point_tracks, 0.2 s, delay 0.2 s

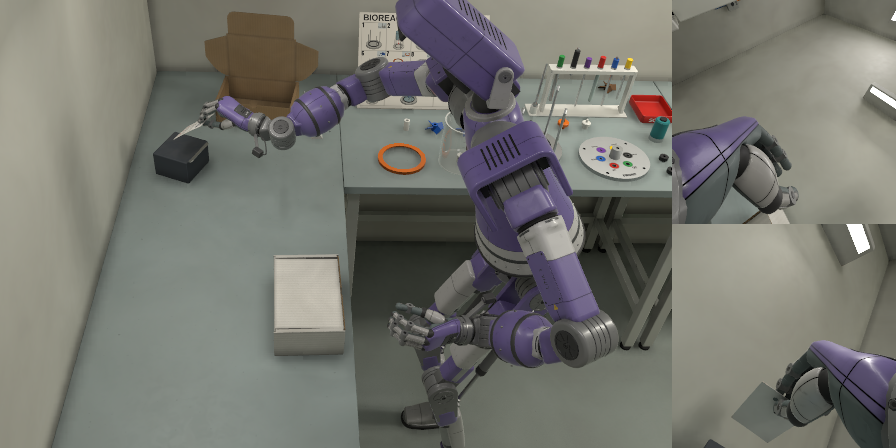R -351 -276 1975, -81 16 56, -46 -77 -44, 0, tips 15 41 123, 24 53 125, 7 52 125, -10 42 56. L 134 189 1571, -89 -44 13, 35 -46 81, 22, tips 15 -28 124, 21 -65 125, 4 -65 125, -12 -66 122. Base. Camera 2137, 4 -74 -67
0: (237.0, 108.7, 1.908)
1: (205.9, 122.8, 1.980)
2: (201.9, 116.6, 1.971)
3: (0.015, 0.041, 0.123)
4: (0.024, 0.053, 0.125)
5: (0.007, 0.052, 0.125)
6: (-0.010, 0.042, 0.056)
10: (449.2, 337.8, 1.556)
11: (400.8, 306.2, 1.588)
12: (395.2, 317.3, 1.554)
13: (0.015, -0.028, 0.124)
14: (0.021, -0.065, 0.125)
15: (0.004, -0.065, 0.125)
16: (-0.012, -0.066, 0.122)
base: (0.000, 0.000, 0.000)

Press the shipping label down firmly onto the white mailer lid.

0: (255.8, 127.4, 1.852)
1: (221.8, 142.9, 1.918)
2: (217.6, 136.7, 1.909)
3: (0.016, 0.049, 0.120)
4: (0.022, 0.049, 0.123)
5: (0.005, 0.046, 0.122)
6: (-0.010, 0.041, 0.057)
10: (427.3, 341.8, 1.535)
11: (383.1, 308.0, 1.587)
12: (376.8, 312.4, 1.558)
13: (0.015, -0.033, 0.123)
14: (0.021, -0.063, 0.125)
15: (0.004, -0.064, 0.125)
16: (-0.012, -0.065, 0.122)
